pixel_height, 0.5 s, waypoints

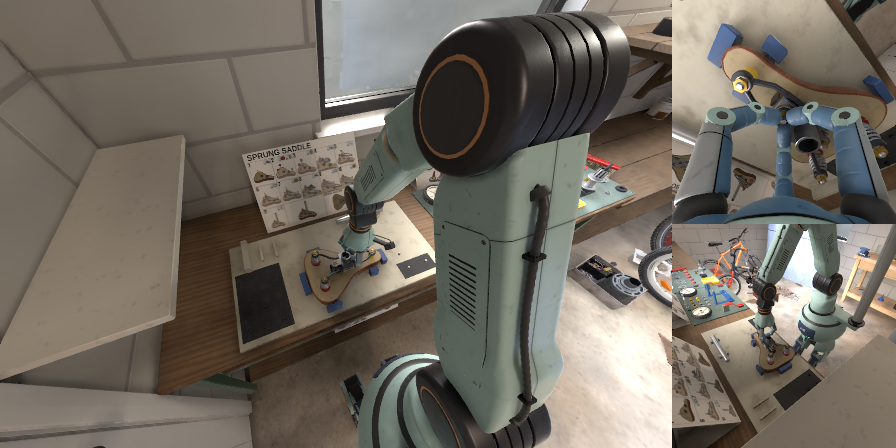R 65 612 373, 0 100 0, -85 0 -53, 9, tips 0 -12 134, 10 6 135, -11 7 134. Base. Head -22 51. Camera 709, 0 77 63, 100 0 0

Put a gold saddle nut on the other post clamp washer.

R355254095500551500499t500499500i500500500m499501500 E500500
